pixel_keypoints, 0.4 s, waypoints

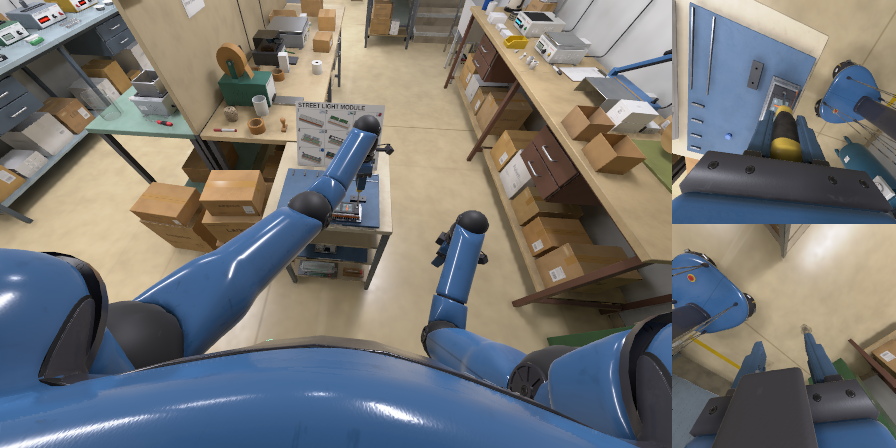R 376 119 809, 0 54 84, 64 -65 41, 56. L 89 -152 830, 0 54 84, 9 84 -53, 30. Base. Camera 845, 0 -54 -84

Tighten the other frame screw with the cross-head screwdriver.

R617524501598559501607536501 L526402503525441514521437491 B499500500
